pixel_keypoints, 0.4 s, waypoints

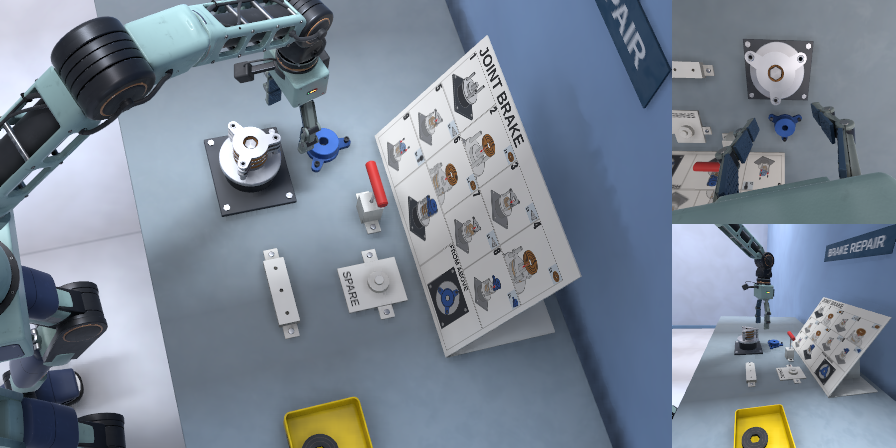R -75 -170 1671, -10 42 90, -52 -79 31, 92. Base. Camera 2384, 9 -43 -90

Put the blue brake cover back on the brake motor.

R495302545497401540480317544
